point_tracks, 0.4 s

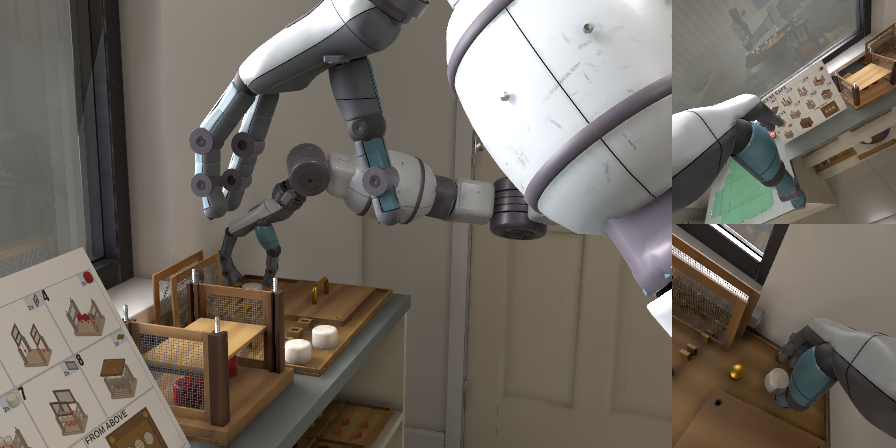R -172 105 1689, 0 97 23, -95 -8 31, 52, tips 21 22 153, 34 94 155, 9 94 155. L -26 -21 677, 0 98 22, 94 7 -32, 119, tips 21 14 152, 30 -130 154, 6 -130 154. Base. Camera 543, 0 -97 -23
0: (249.0, 217.3, 1.662)
1: (266.4, 276.8, 1.678)
2: (234.0, 273.4, 1.701)
3: (0.021, 0.022, 0.153)
4: (0.034, 0.094, 0.155)
5: (0.009, 0.094, 0.155)
10: (301.9, 46.3, 0.651)
11: (385.3, 203.0, 0.655)
12: (225.6, 191.9, 0.700)
13: (0.021, 0.014, 0.152)
14: (0.030, -0.130, 0.154)
15: (0.006, -0.130, 0.154)
base: (0.000, 0.000, 0.000)

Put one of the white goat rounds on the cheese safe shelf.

0: (249.6, 228.0, 1.668)
1: (266.8, 287.2, 1.684)
2: (234.6, 283.6, 1.706)
10: (301.9, 46.0, 0.651)
11: (385.2, 202.7, 0.655)
12: (225.6, 191.6, 0.700)
